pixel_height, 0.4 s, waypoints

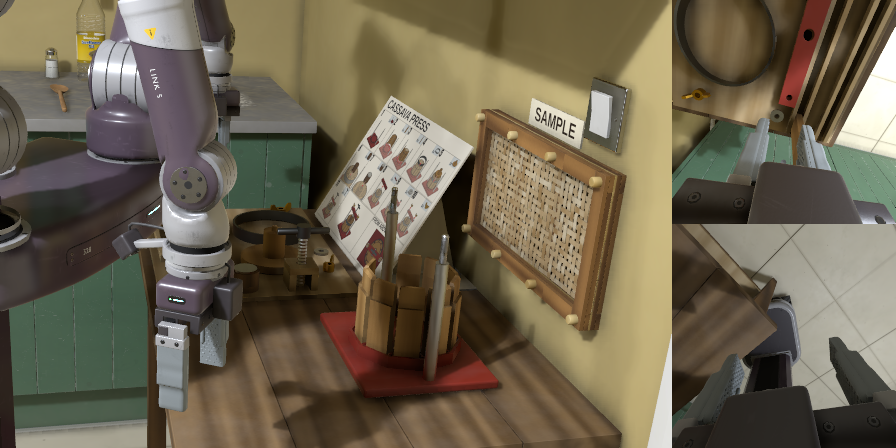R -118 481 866, 0 100 0, -26 0 -96, 94. L -212 463 1734, 0 100 0, -94 0 -35, 33. Base. Camera 624, 2 33 94, 100 -7 0

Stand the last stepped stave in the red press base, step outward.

R193374143500500500500 L190143161500511500500 B500500500
